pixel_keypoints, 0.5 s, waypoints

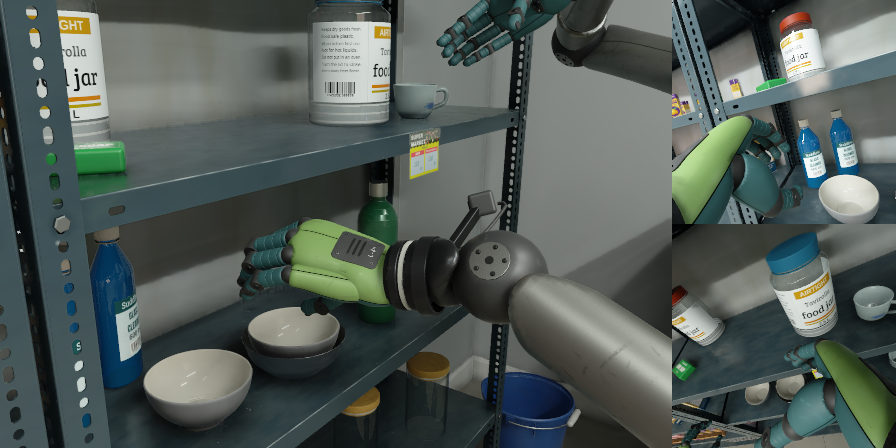R 188 -251 790, -62 68 -40, -57 -4 82, 96, tips 15 -12 123, 21 106 124, 4 106 125, -13 107 122, -28 104 102. L -48 64 602, -52 49 70, 78 61 14, 43, tips 15 -18 124, 21 -76 125, 4 -76 125, -12 -77 122, -27 -79 109. Camera 474, 0 -96 -27

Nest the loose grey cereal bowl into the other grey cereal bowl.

R685148500 L520609604471721560441645597t500500500i500500500m500500500r500500500l500500500
